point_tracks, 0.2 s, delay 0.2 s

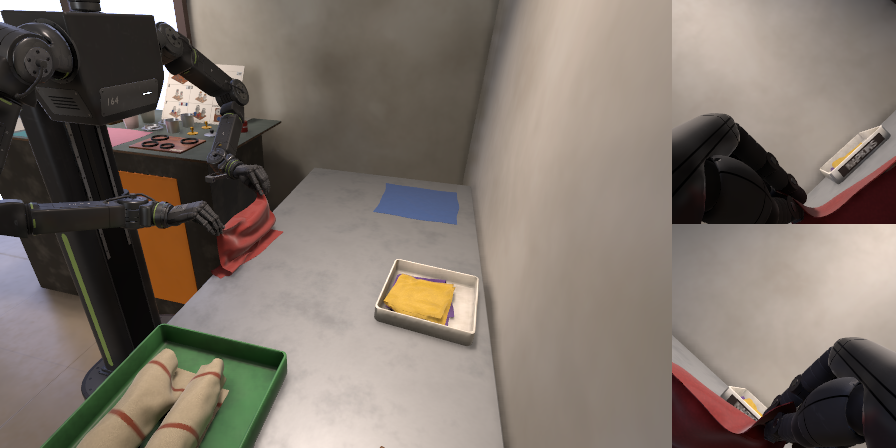R -294 10 941, 72 60 34, 69 -64 -33, 0, tips 11 37 105, 17 44 106, 2 40 106, -11 38 102, -23 40 92. L -226 -96 1134, 58 81 -5, -56 45 69, 0, tips 10 -34 105, 17 -40 105, 2 -38 105, -11 -38 102, -23 -40 92. Base. Camera 1383, 3 -88 -48
0: (176.7, 197.0, 0.899)
1: (215.6, 229.6, 0.944)
2: (220.3, 224.5, 0.937)
3: (0.011, 0.037, 0.105)
4: (0.017, 0.044, 0.106)
5: (0.002, 0.040, 0.106)
6: (-0.011, 0.038, 0.102)
7: (-0.023, 0.040, 0.092)
10: (237.9, 159.4, 1.140)
11: (259.0, 192.9, 1.141)
12: (261.8, 189.5, 1.127)
13: (0.010, -0.034, 0.105)
14: (0.017, -0.040, 0.105)
15: (0.002, -0.038, 0.105)
16: (-0.011, -0.038, 0.102)
17: (-0.023, -0.040, 0.092)
base: (0.000, 0.000, 0.000)

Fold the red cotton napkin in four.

0: (179.4, 175.1, 0.861)
1: (217.8, 212.5, 0.901)
2: (222.8, 207.5, 0.893)
3: (0.015, 0.063, 0.093)
4: (0.016, 0.027, 0.099)
5: (0.004, 0.031, 0.101)
7: (-0.023, 0.041, 0.092)
10: (245.3, 141.9, 1.092)
11: (266.3, 177.7, 1.094)
12: (269.4, 174.3, 1.080)
13: (0.016, -0.059, 0.093)
14: (0.016, -0.026, 0.098)
15: (0.004, -0.031, 0.101)
